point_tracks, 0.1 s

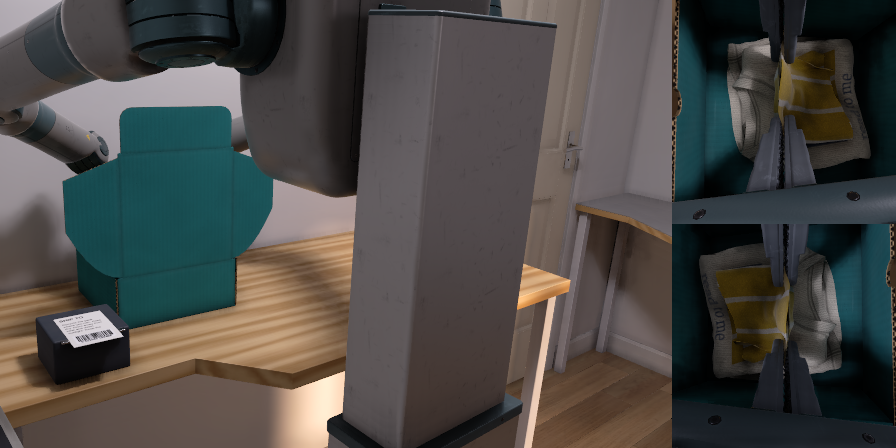R -335 80 1404, -21 97 -9, -49 -2 87, 3. L -407 90 1350, 33 89 31, 71 -1 -71, 3. Base. Camera 547, 6 -96 -27
0: (193.1, 206.2, 1.415)
1: (182.2, 260.4, 1.394)
2: (179.2, 259.6, 1.414)
10: (115.0, 214.6, 1.312)
11: (142.7, 266.4, 1.341)
12: (137.2, 266.0, 1.358)
base: (0.000, 0.000, 0.000)

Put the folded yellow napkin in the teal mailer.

0: (192.4, 212.5, 1.423)
1: (179.8, 266.2, 1.408)
2: (177.3, 265.0, 1.426)
10: (114.3, 221.6, 1.320)
11: (141.1, 272.8, 1.354)
12: (134.8, 271.6, 1.372)
